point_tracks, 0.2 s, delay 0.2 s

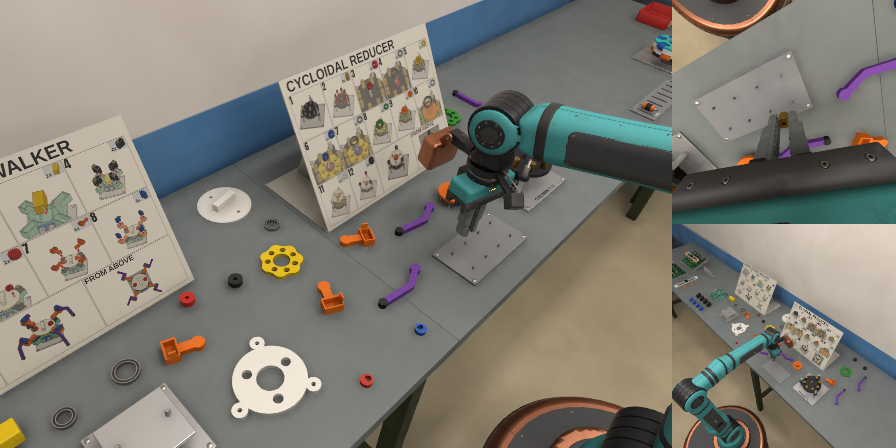R 241 4 987, -8 72 69, -83 33 -44, 13. Base. Camera 741, 7 -72 -69
0: (483.3, 174.3, 0.905)
1: (472.3, 222.2, 0.995)
2: (459.4, 228.2, 0.980)
base: (0.000, 0.000, 0.000)

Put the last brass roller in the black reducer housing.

0: (507.2, 122.7, 0.934)
1: (492.3, 175.3, 1.020)
2: (484.3, 178.0, 1.012)
